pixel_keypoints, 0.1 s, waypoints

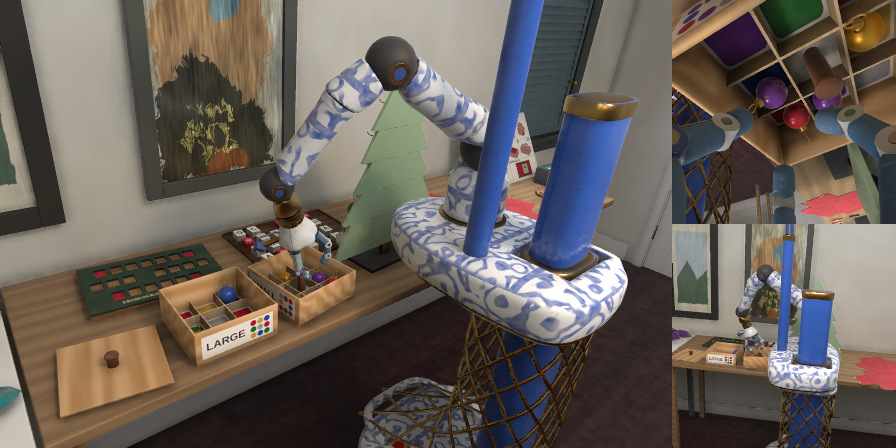R -63 99 1153, 23 72 65, 16 -69 70, 51, tips 0 -34 146, 29 17 146, -29 17 146. Base. Camera 707, 6 -90 -43

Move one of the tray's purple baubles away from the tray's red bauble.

R463509504472579502482543504t500501500i500500500m501500500 B500500500
